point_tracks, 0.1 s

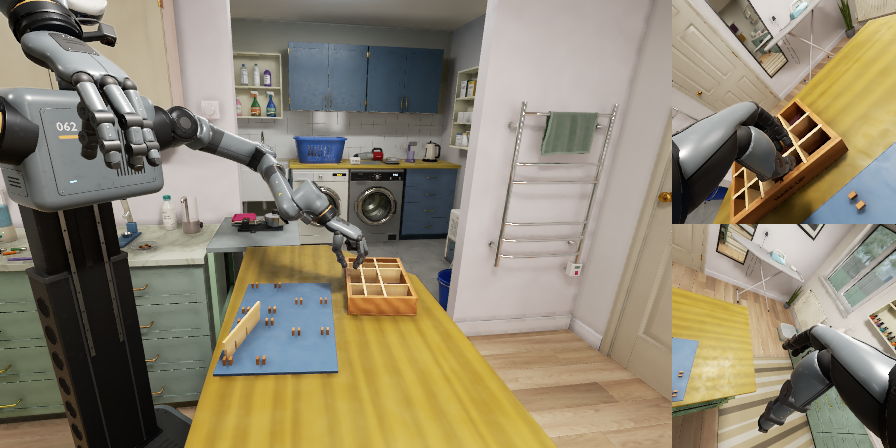R -273 -88 415, -2 95 30, 87 16 -46, 96, tips 17 -13 122, 29 106 123, 6 107 125, -18 107 121. L 40 110 948, 6 96 28, -99 3 12, 15, tips 17 -31 123, 25 -62 125, 6 -63 124, -13 -40 67. Base. Camera 1363, 2 -95 -30
0: (94.7, 43.3, 0.379)
1: (88.3, 148.9, 0.442)
2: (142.0, 155.0, 0.388)
3: (0.017, -0.013, 0.122)
4: (0.029, 0.106, 0.123)
5: (0.006, 0.107, 0.125)
6: (-0.018, 0.107, 0.121)
10: (346.9, 221.0, 0.915)
11: (342.9, 262.0, 0.950)
12: (355.3, 261.8, 0.946)
13: (0.017, -0.031, 0.123)
14: (0.025, -0.062, 0.125)
15: (0.006, -0.063, 0.124)
16: (-0.013, -0.040, 0.067)
base: (0.000, 0.000, 0.000)

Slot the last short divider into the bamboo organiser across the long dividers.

0: (94.8, 43.3, 0.379)
1: (88.4, 148.9, 0.442)
2: (142.1, 154.9, 0.388)
10: (329.4, 225.6, 0.878)
11: (326.0, 268.0, 0.914)
12: (338.7, 268.0, 0.909)
16: (-0.013, -0.040, 0.066)
